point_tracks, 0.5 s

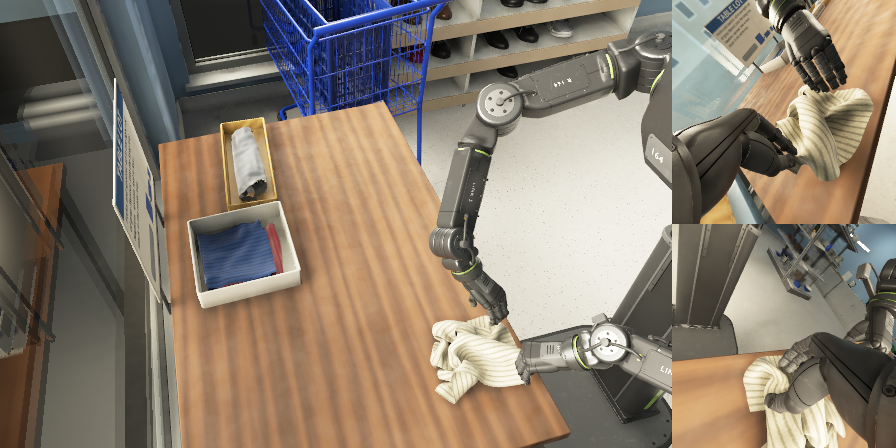R 331 187 1220, 5 68 73, 82 39 -42, 40, tips 13 13 104, 18 65 106, 3 65 105, -11 66 102, -23 68 91. L 382 287 1095, -5 65 75, 96 25 -15, 0, tips 11 -32 104, 20 -40 105, 2 -40 106, -11 -38 102, -24 -40 92. Base. Camera 1906, -3 -67 -74
0: (493.0, 274.3, 1.133)
1: (472.0, 301.5, 1.233)
2: (497.1, 313.6, 1.208)
3: (0.013, 0.013, 0.104)
4: (0.018, 0.065, 0.106)
5: (0.003, 0.065, 0.105)
6: (-0.011, 0.066, 0.102)
7: (-0.023, 0.068, 0.091)
10: (547.7, 337.3, 1.004)
11: (532.0, 368.8, 1.093)
12: (521.9, 365.9, 1.096)
13: (0.011, -0.032, 0.104)
14: (0.020, -0.040, 0.105)
15: (0.002, -0.040, 0.106)
16: (-0.011, -0.038, 0.102)
17: (-0.024, -0.040, 0.092)
base: (0.000, 0.000, 0.000)

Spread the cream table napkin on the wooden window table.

0: (490.3, 269.8, 1.131)
1: (470.0, 296.8, 1.232)
2: (494.3, 309.9, 1.206)
3: (0.012, 0.013, 0.105)
7: (-0.023, 0.067, 0.092)
10: (557.3, 335.4, 0.971)
11: (536.7, 366.8, 1.062)
12: (526.5, 363.2, 1.065)
13: (0.015, -0.051, 0.097)
14: (0.017, -0.031, 0.100)
15: (0.004, -0.032, 0.102)
